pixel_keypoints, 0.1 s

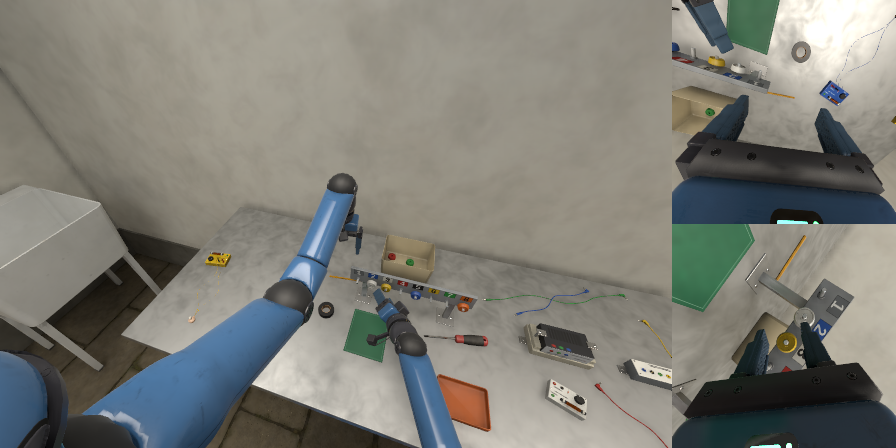R 156 248 884, -15 -30 94, -68 -66 -32, 46. L 16 72 835, 0 74 67, -99 -11 12, 94. Base. Camera 899, 0 -74 -67

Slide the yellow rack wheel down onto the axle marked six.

R558642505 L505490500
